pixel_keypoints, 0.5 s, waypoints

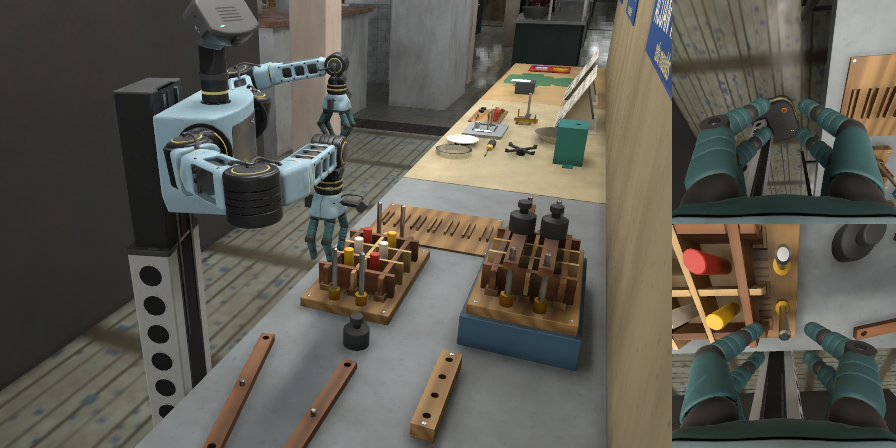R -18 55 1291, -2 93 37, -39 34 -86, 42, tips 19 -29 131, 19 29 131, -19 30 131, -19 -31 131. L 2 -279 1863, 0 92 40, 89 18 -42, 28, tips 18 22 131, 19 -22 131, -19 -22 131, -19 21 131. Base. Camera 693, 0 -92 -39

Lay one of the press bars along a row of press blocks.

R489444440498519444479535442t500500500i500500500m500499500r500501499 L500310500506368500493366500t500500500i500500500m500500500r500500500 B500500500
